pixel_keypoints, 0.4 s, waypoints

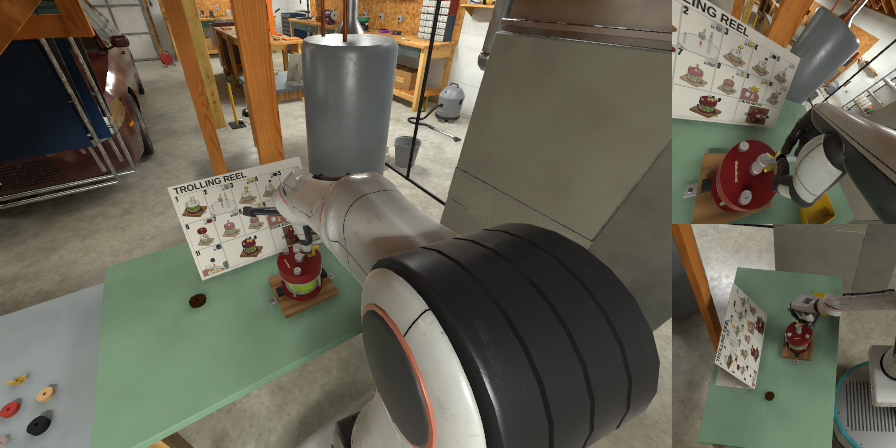R -71 50 794, 0 74 68, 8 -67 73, 1, tips 24 49 154, 26 80 156, 9 62 104, -14 57 92, -30 55 84. Base. Camera 722, 0 -77 -63

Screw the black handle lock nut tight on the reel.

R469476498472529503475524494t501504499i501495498m500500493r500501494l500502495 B500500500
